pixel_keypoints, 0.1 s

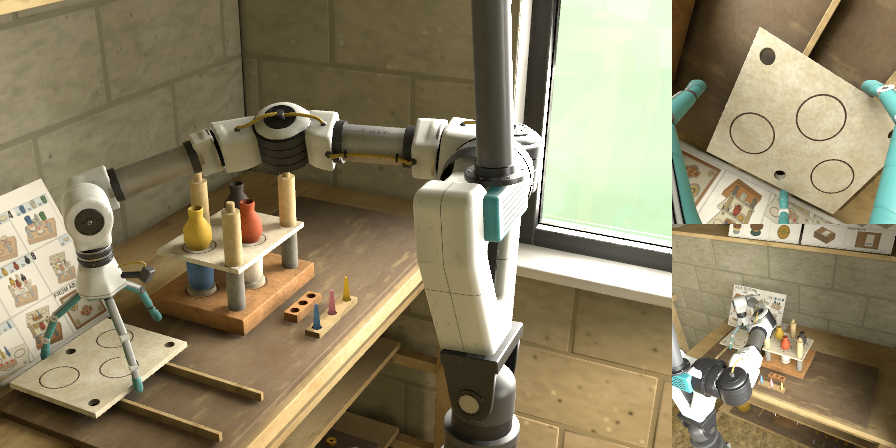R -393 239 1575, 4 89 46, -47 43 -77, 175, tips 0 -122 184, 105 61 183, -105 60 184. Base. Camera 887, -2 -91 -41

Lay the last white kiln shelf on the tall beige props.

R270622503t500500500i500500500m500500500 B500500500
